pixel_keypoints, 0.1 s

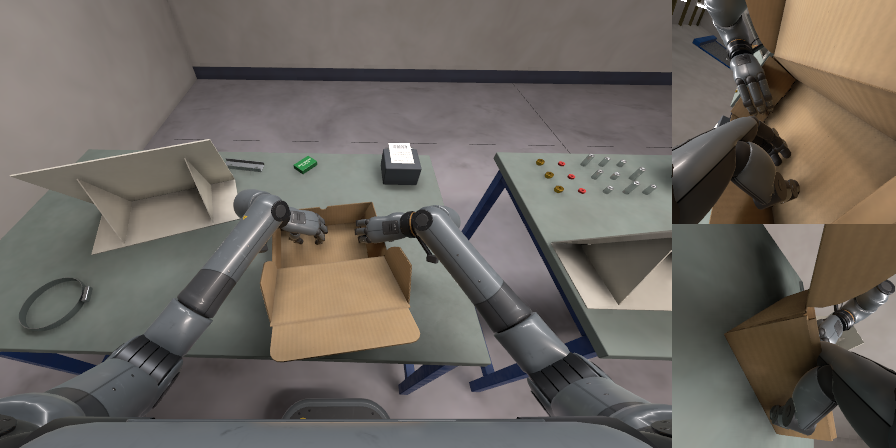R 99 29 779, -19 4 98, -98 9 -20, 27, tips 15 22 123, 25 68 123, 6 64 124, -14 65 121. L -79 45 778, 0 43 90, -99 11 -6, 31, tips 17 -23 124, 26 -71 125, 6 -70 125, -15 -70 121. Base. Head 0 52. Camera 660, 0 -62 -79

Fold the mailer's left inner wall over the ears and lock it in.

R547520523537517517526519521t503520495i500497499m500497499r500500500 L469497512465525510480523510t499496499i500501500m500501500r500500500 B500500500
